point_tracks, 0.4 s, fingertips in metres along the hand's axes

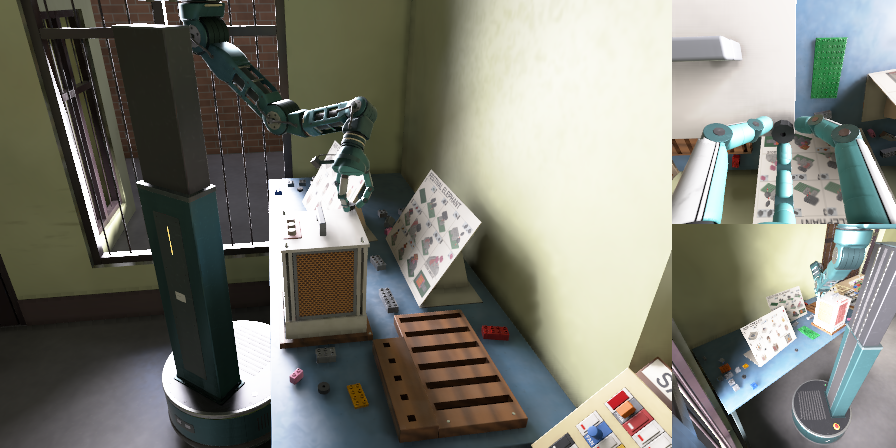R 39 -56 1249, 0 89 45, 41 -41 82, 30, tips 0 -25 152, 20 12 152, -20 11 152. Base. Camera 1565, -1 -90 -44
0: (350.0, 160.2, 1.195)
1: (345.8, 205.8, 1.228)
2: (352.9, 198.9, 1.269)
3 thumb: (0.000, -0.025, 0.152)
4 index: (0.020, 0.012, 0.152)
5 middle: (-0.020, 0.011, 0.152)
base: (0.000, 0.000, 0.000)

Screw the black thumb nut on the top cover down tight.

0: (349.4, 160.2, 1.195)
1: (353.0, 206.2, 1.226)
2: (345.3, 198.9, 1.271)
3 thumb: (0.000, -0.024, 0.152)
4 index: (0.022, 0.012, 0.152)
5 middle: (-0.022, 0.013, 0.152)
